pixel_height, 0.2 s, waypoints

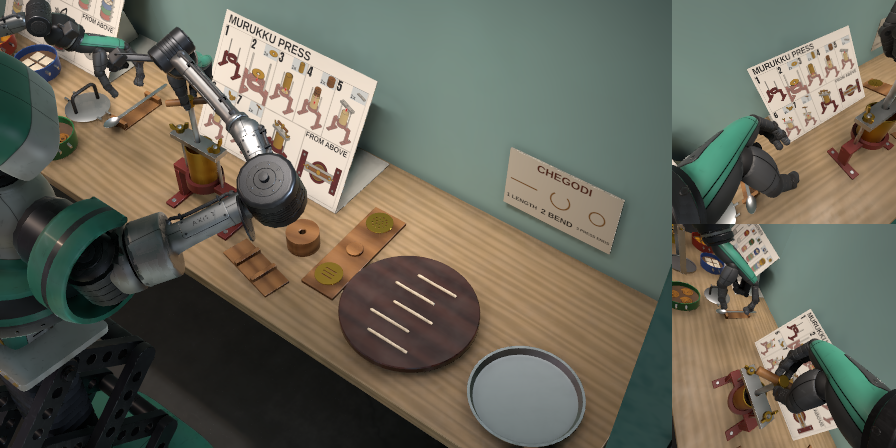R -328 1139 1372, 0 100 0, 1 0 100, 13, tips 15 33 124, 23 60 125, 6 62 125, -10 42 56, -22 42 51. L -488 1223 1524, 25 92 -30, -77 -1 -64, 42, tips 15 -18 124, 24 -75 125, 7 -75 125, -10 -41 66, -22 -39 59. Base. Camera 1445, -3 74 67, 100 4 0

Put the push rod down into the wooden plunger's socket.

R187101299500510500487t501508497i499496499m500495498r500500500l501499501 L125085223t500500500i500500500r500500500l500500500 B500500500
